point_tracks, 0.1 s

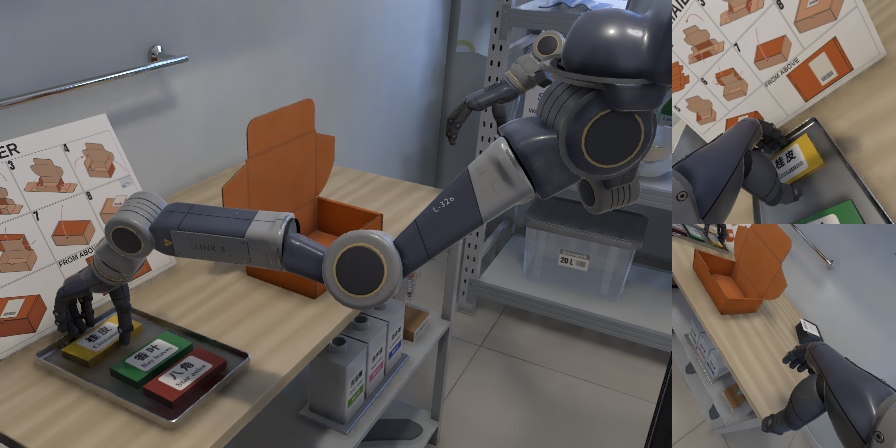R 300 -177 1438, -12 89 43, -99 -14 1, 85, tips 15 -3 124, 21 96 125, 4 97 125, -13 97 122, -27 96 107. L -348 157 1008, -2 90 43, 87 22 -44, 62, tips 15 -8 124, 21 -85 126, 4 -85 125, -12 -85 122, -27 -87 109. Base. Camera 1372, 2 -90 -43
0: (486.9, 85.9, 1.386)
1: (499.0, 144.1, 1.437)
2: (450.6, 137.4, 1.438)
3: (0.015, -0.003, 0.124)
4: (0.021, 0.096, 0.125)
5: (0.004, 0.097, 0.125)
6: (-0.013, 0.097, 0.122)
7: (-0.027, 0.096, 0.107)
10: (93.4, 257.0, 0.957)
11: (123.9, 335.4, 0.990)
12: (84.9, 319.5, 1.025)
13: (0.015, -0.008, 0.124)
14: (0.021, -0.085, 0.126)
15: (0.004, -0.085, 0.125)
16: (-0.012, -0.085, 0.122)
17: (-0.027, -0.087, 0.109)
base: (0.000, 0.000, 0.000)

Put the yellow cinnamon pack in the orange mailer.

0: (487.0, 85.9, 1.386)
1: (499.0, 144.1, 1.437)
2: (450.8, 137.4, 1.438)
3: (0.015, -0.002, 0.124)
4: (0.021, 0.097, 0.125)
7: (-0.027, 0.098, 0.106)
10: (94.3, 261.9, 0.960)
11: (124.7, 339.9, 0.993)
12: (85.7, 323.9, 1.029)
13: (0.015, -0.009, 0.124)
